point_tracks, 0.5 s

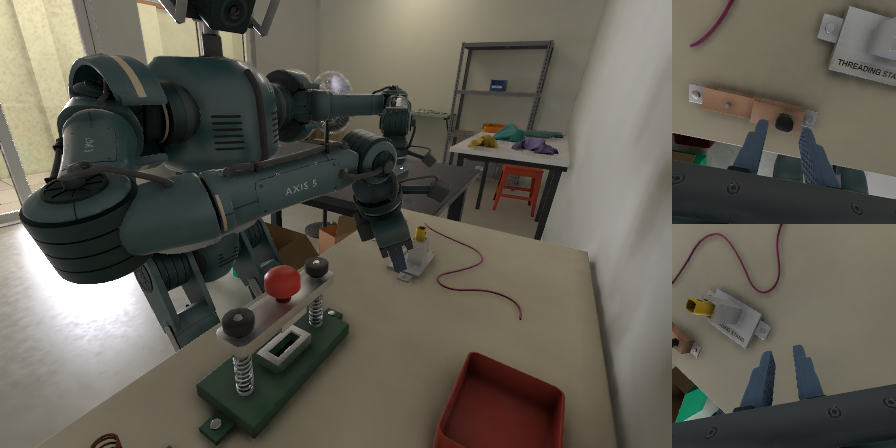R 104 58 559, 31 69 65, 14 64 -75, 22. L 129 -37 814, -2 92 40, -54 32 -78, 36. Base. Camera 356, 3 -92 -40
0: (380.6, 205.8, 0.481)
1: (392.5, 248.4, 0.575)
2: (399.4, 266.0, 0.543)
10: (391.1, 160.3, 0.766)
11: (381.9, 211.5, 0.792)
12: (391.3, 205.0, 0.835)
base: (0.000, 0.000, 0.000)

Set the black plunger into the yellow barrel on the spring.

0: (380.6, 205.8, 0.481)
1: (392.6, 248.3, 0.575)
2: (399.5, 265.9, 0.543)
10: (390.4, 171.4, 0.776)
11: (380.9, 221.6, 0.801)
12: (390.3, 214.9, 0.845)
